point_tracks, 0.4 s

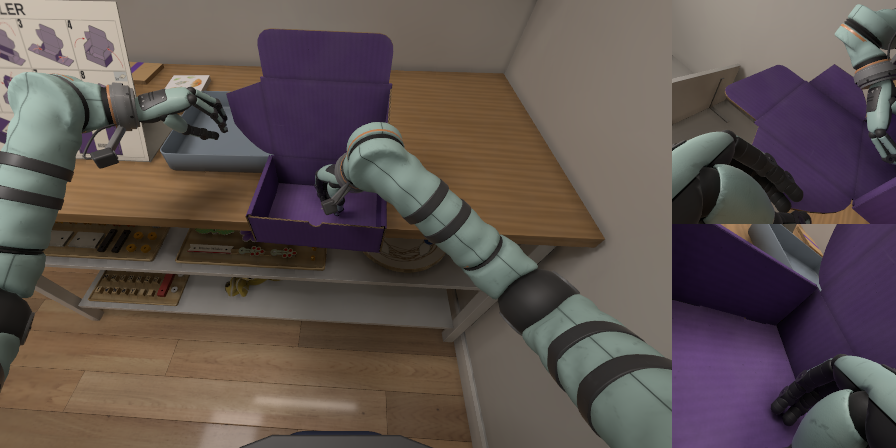R -10 -40 574, -1 61 79, -55 -67 51, 30, tips 13 18 104, 18 61 105, 3 61 105. L -204 -162 501, 52 26 81, -75 60 28, 8, tips 13 -28 104, 18 -48 105, 4 -50 105. Base. Head 0 40. Camera 1285, 0 -61 -79
0: (329.2, 154.4, 0.479)
1: (336.8, 211.1, 0.562)
2: (323.1, 195.0, 0.587)
3: (0.013, 0.018, 0.104)
4: (0.018, 0.061, 0.105)
5: (0.003, 0.061, 0.105)
10: (142.5, 83.2, 0.404)
11: (211.1, 134.3, 0.505)
12: (221.5, 122.9, 0.497)
13: (0.013, -0.028, 0.104)
14: (0.018, -0.048, 0.105)
15: (0.004, -0.050, 0.105)
base: (0.000, 0.000, 0.000)
head: (0.002, 0.699)

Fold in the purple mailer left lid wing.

0: (329.2, 158.4, 0.486)
1: (337.4, 214.4, 0.568)
2: (323.1, 197.7, 0.595)
3: (0.013, 0.016, 0.105)
4: (0.019, 0.061, 0.106)
10: (162.5, 74.8, 0.421)
11: (229.0, 119.9, 0.522)
12: (235.3, 110.4, 0.516)
13: (0.013, -0.034, 0.104)
14: (0.018, -0.042, 0.105)
15: (0.004, -0.042, 0.105)
base: (0.000, 0.000, 0.001)
